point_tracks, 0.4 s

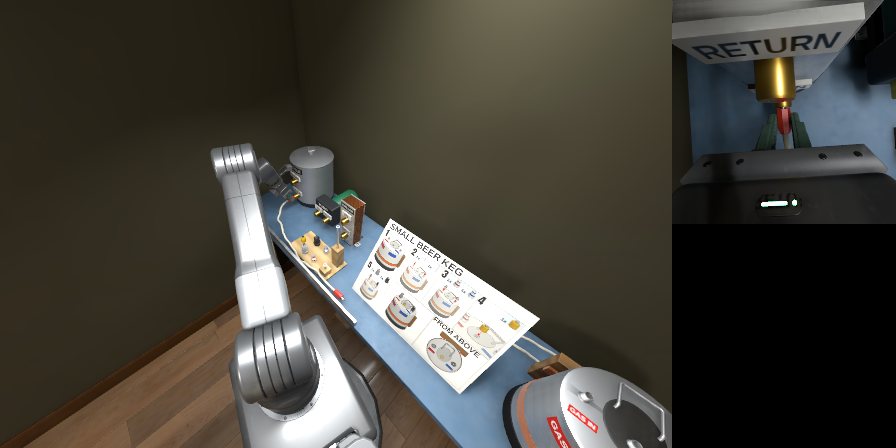R -224 -127 1110, 32 43 85, 66 54 -52, 19. Base. Camera 1528, 0 -70 -71
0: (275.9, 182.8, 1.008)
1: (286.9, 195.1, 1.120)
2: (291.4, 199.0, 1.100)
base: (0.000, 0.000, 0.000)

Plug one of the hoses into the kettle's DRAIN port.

0: (278.7, 182.2, 1.016)
1: (290.9, 195.0, 1.123)
2: (293.2, 196.9, 1.113)
base: (0.000, 0.000, 0.001)
